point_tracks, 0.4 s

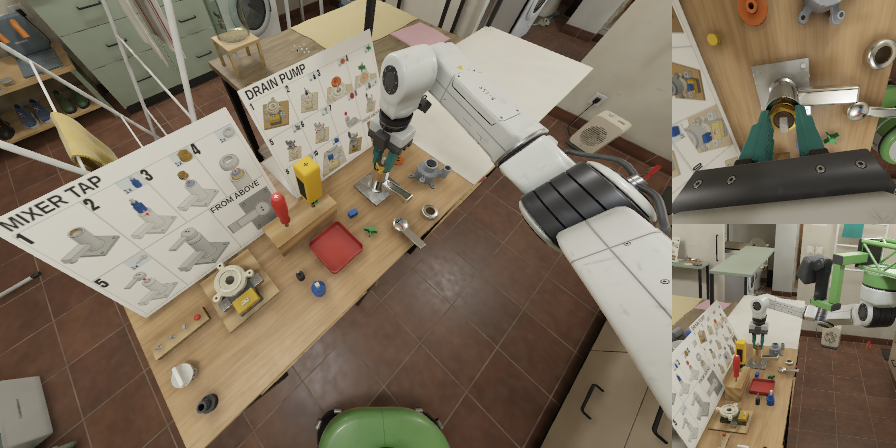R 127 -167 602, 0 46 89, 71 63 -33, 30. Base. Head 0 63. Camera 573, 0 -45 -89
0: (392.3, 122.8, 0.495)
1: (375.3, 156.0, 0.610)
2: (389.6, 166.0, 0.594)
base: (0.000, 0.000, 0.000)
head: (-0.002, 1.100)

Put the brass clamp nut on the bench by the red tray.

0: (392.9, 122.7, 0.495)
1: (378.9, 161.0, 0.601)
2: (386.6, 160.5, 0.602)
head: (0.000, 1.098)
